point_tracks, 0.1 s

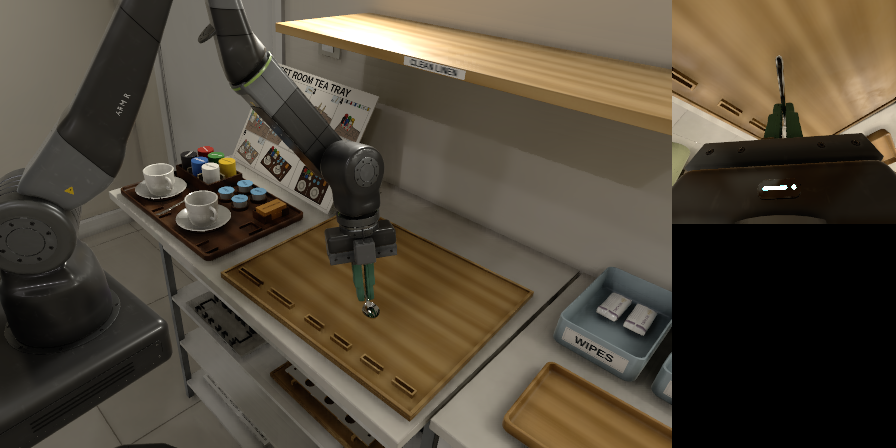R 50 117 842, 10 91 40, 98 -15 10, 5. Base. Camera 1459, 4 -85 -52
0: (358.2, 227.8, 0.794)
1: (356.9, 292.2, 0.840)
2: (371.2, 289.7, 0.843)
base: (0.000, 0.000, 0.000)

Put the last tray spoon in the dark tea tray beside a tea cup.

0: (345.5, 221.6, 0.808)
1: (345.5, 285.2, 0.854)
2: (356.4, 282.5, 0.859)
